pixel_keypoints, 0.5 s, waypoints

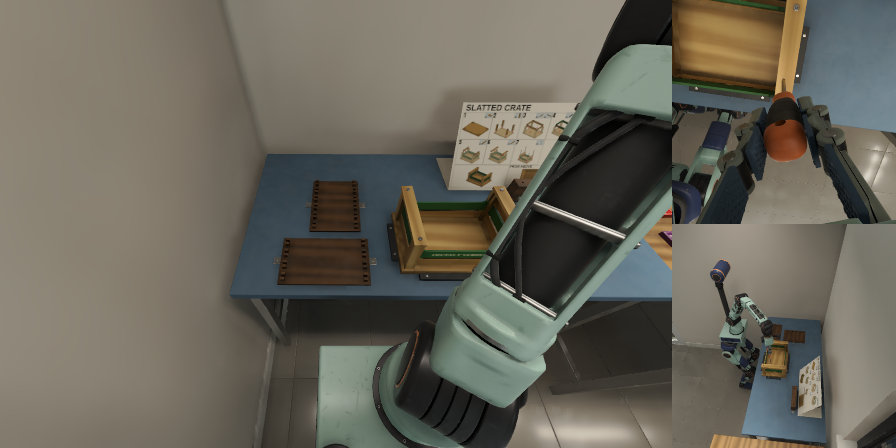R 492 -145 518, 0 60 80, 92 -31 24, 31. Base. Head 0 53. Camera 688, 0 -61 -79

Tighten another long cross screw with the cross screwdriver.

R806315457748415453745397476 B500500500
